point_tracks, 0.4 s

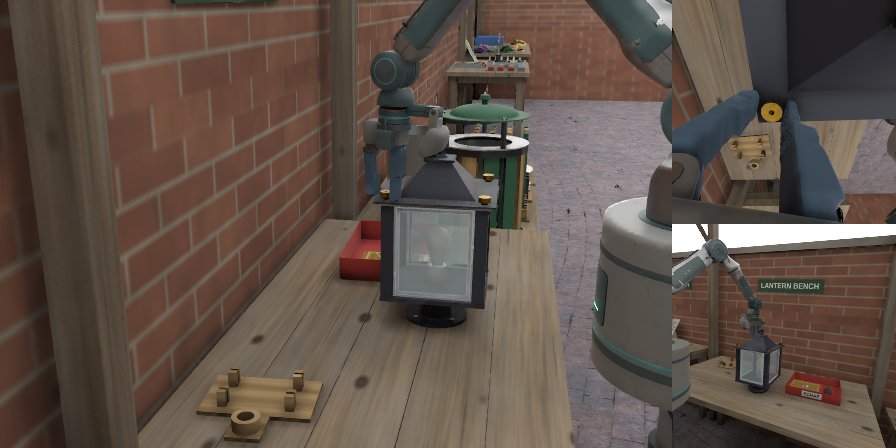R 115 -61 1511, 0 96 29, 85 15 -51, 32. Base. Camera 684, -1 -96 -29
0: (392.8, 134.4, 1.476)
1: (380.1, 191.3, 1.524)
2: (403.0, 194.7, 1.497)
base: (0.000, 0.000, 0.000)

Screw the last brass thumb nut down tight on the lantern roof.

0: (392.7, 133.1, 1.488)
1: (380.1, 192.5, 1.513)
2: (402.8, 189.9, 1.533)
